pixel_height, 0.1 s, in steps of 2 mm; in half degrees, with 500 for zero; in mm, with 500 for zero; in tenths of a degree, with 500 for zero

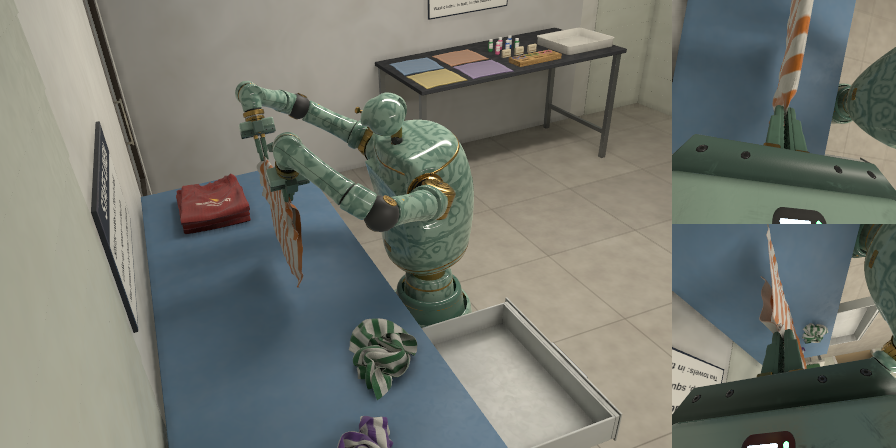R -309 782 1767, 15 88 -45, 95 0 31, 4. L -210 785 1482, -15 89 44, 95 0 32, 3. Base. Camera 1986, -5 51 86, 100 9 0

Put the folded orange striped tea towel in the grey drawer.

R263156603500500500496 L288196601500500500502 B484504500
